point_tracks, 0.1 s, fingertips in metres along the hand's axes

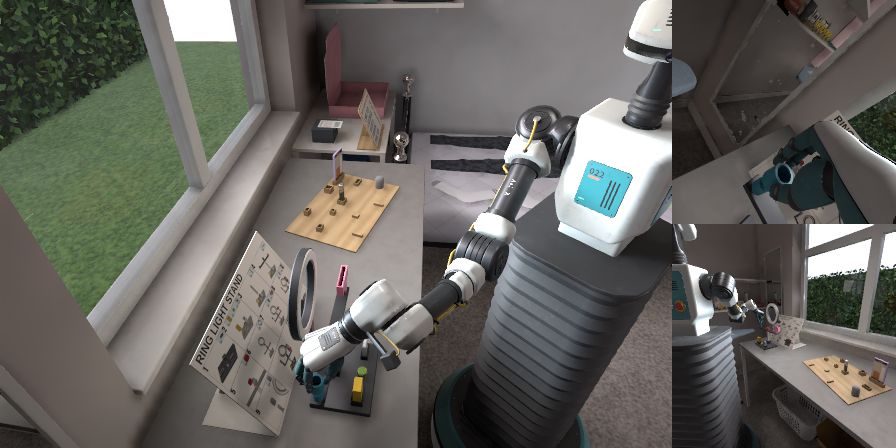R -35 317 852, -12 77 62, -94 11 -32, 21, tips 13 30 126, 23 65 128, 4 67 131, -10 40 66, -21 39 60. Base. Camera 1002, -4 -78 -63
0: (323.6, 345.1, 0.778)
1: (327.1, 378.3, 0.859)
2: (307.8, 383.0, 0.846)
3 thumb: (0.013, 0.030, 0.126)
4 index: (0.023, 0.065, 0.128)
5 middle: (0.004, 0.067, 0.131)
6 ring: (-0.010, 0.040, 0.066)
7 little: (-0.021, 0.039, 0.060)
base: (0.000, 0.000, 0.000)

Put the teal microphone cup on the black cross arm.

0: (324.1, 346.9, 0.782)
1: (323.7, 380.7, 0.860)
2: (312.2, 383.4, 0.853)
3 thumb: (0.022, 0.081, 0.098)
4 index: (0.018, 0.031, 0.114)
5 middle: (0.004, 0.032, 0.111)
6 ring: (-0.010, 0.040, 0.063)
7 little: (-0.020, 0.039, 0.057)
